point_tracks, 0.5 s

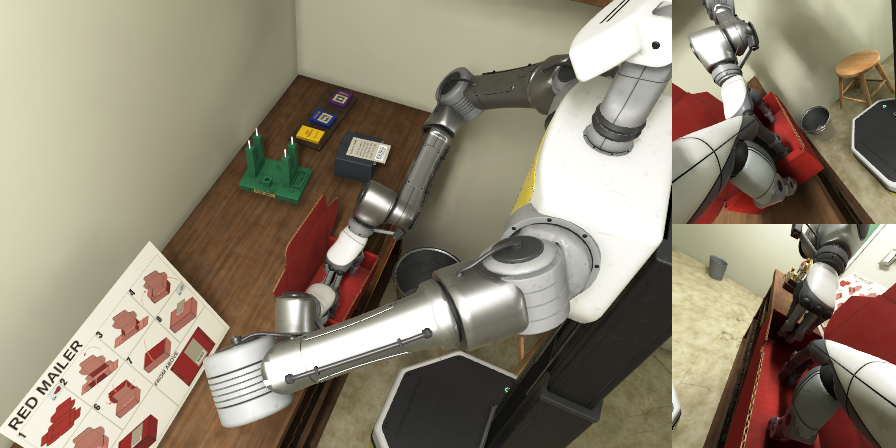R 20 141 1386, -3 62 78, -70 54 -46, 53, tips 13 16 133, 25 86 136, 7 85 135, -11 43 72. L -30 224 1295, -7 60 80, -45 70 -56, 12, tips 16 -34 134, 25 -62 134, 7 -62 134, -11 -47 60. Base. Camera 2014, 2 -62 -79
0: (345.5, 251.3, 1.292)
1: (353.1, 270.8, 1.403)
2: (332.9, 288.1, 1.369)
3: (0.013, 0.016, 0.133)
4: (0.025, 0.086, 0.136)
5: (0.007, 0.085, 0.135)
6: (-0.011, 0.043, 0.072)
10: (324.8, 293.7, 1.199)
11: (318.8, 324.6, 1.286)
12: (325.0, 313.8, 1.304)
13: (0.016, -0.034, 0.134)
14: (0.025, -0.062, 0.134)
15: (0.007, -0.062, 0.134)
16: (-0.011, -0.047, 0.060)
base: (0.000, 0.000, 0.000)

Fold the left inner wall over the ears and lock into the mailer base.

0: (346.4, 254.1, 1.303)
1: (354.8, 272.8, 1.414)
2: (333.8, 290.7, 1.380)
3: (0.013, 0.017, 0.134)
4: (0.026, 0.090, 0.136)
5: (0.007, 0.086, 0.136)
6: (-0.011, 0.043, 0.071)
10: (324.9, 292.0, 1.200)
11: (318.4, 323.8, 1.285)
12: (325.6, 311.3, 1.306)
13: (0.015, -0.033, 0.133)
14: (0.025, -0.065, 0.134)
15: (0.007, -0.066, 0.134)
